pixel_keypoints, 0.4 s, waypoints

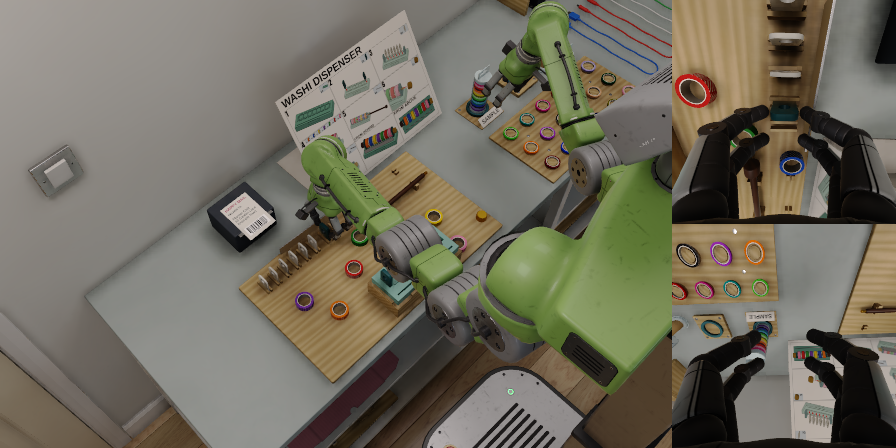R 392 -314 1665, -14 35 93, -73 59 -34, 50, tips 18 -33 147, 18 33 147, -18 33 147, -18 -33 147. L -13 -2 1670, 5 54 84, -68 -60 42, 34, tips 18 25 146, 18 -25 147, -18 -25 146, -18 25 146. Base. Camera 1462, -5 -53 -84

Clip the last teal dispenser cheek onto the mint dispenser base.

R684256500675287501654312499t500500500i500500500m500501500r500499500 L491454500490492497498502503t500474489i500537482m500536483r500465483 B500500500
